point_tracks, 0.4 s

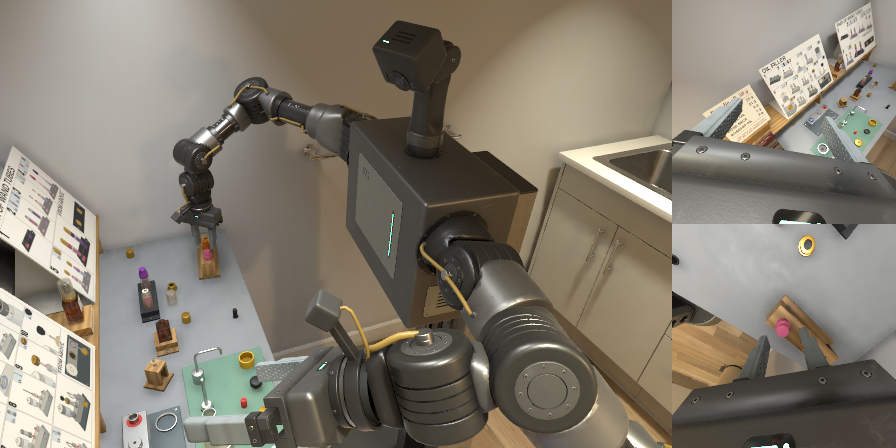R -393 56 1458, -3 84 54, -94 -20 26, 42. L -101 176 492, -89 20 41, 38 -15 91, 110. Base. Camera 978, 3 -84 -55
0: (199.4, 207.4, 1.393)
1: (213.5, 243.7, 1.450)
2: (195.4, 239.4, 1.466)
10: (341.8, 389.2, 0.442)
11: (268.5, 368.9, 0.551)
12: (194.3, 431.3, 0.432)
base: (0.000, 0.000, 0.000)

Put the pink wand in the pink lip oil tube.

0: (200.6, 216.8, 1.406)
1: (214.6, 252.2, 1.465)
2: (196.7, 247.7, 1.481)
10: (341.9, 389.5, 0.442)
11: (268.6, 369.1, 0.551)
12: (194.4, 431.5, 0.432)
